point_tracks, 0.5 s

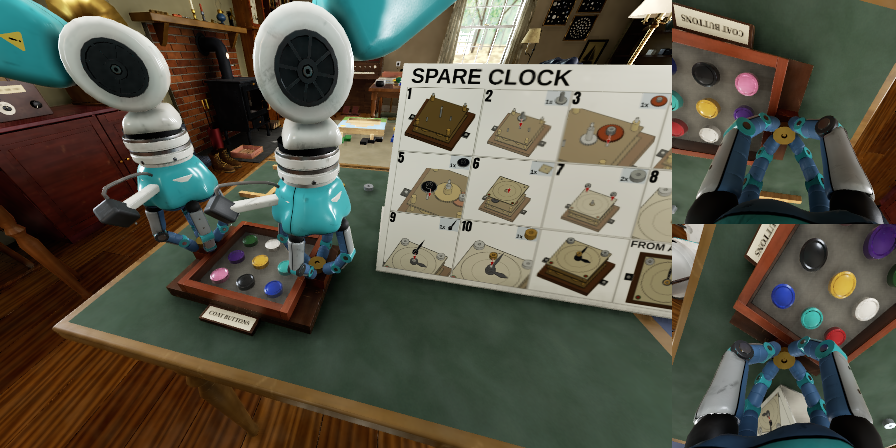R -27 52 299, 0 80 60, 39 -55 74, 18, tips 0 -14 122, 15 0 121, 0 17 121, -17 0 121. L -199 23 339, 0 80 60, -73 41 -54, 17, tips 0 16 122, 15 0 123, 0 -15 122, -15 0 123. Base. Head -10 37. Camera 271, 0 -80 -60
0: (308.8, 179.7, 0.228)
1: (308.3, 272.2, 0.285)
2: (321.3, 252.9, 0.313)
3: (0.000, -0.014, 0.122)
4: (0.015, 0.000, 0.121)
5: (0.000, 0.017, 0.121)
6: (-0.017, 0.000, 0.121)
10: (168.4, 162.2, 0.267)
11: (190.5, 243.9, 0.329)
12: (216.2, 233.0, 0.349)
13: (0.000, 0.016, 0.122)
14: (0.015, 0.000, 0.123)
15: (0.000, -0.015, 0.122)
16: (-0.015, 0.000, 0.123)
base: (0.000, 0.000, 0.000)
head: (-0.175, 0.646)

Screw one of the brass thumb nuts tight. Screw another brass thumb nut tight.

0: (308.2, 177.2, 0.226)
1: (311.0, 276.2, 0.277)
2: (318.3, 247.3, 0.318)
3: (0.000, -0.023, 0.122)
4: (0.023, 0.000, 0.122)
5: (0.000, 0.025, 0.122)
6: (-0.024, 0.000, 0.121)
10: (166.9, 159.8, 0.265)
11: (185.9, 247.3, 0.319)
12: (217.8, 227.8, 0.355)
13: (0.000, 0.025, 0.123)
14: (0.025, 0.000, 0.123)
15: (0.000, -0.025, 0.123)
16: (-0.025, 0.000, 0.123)
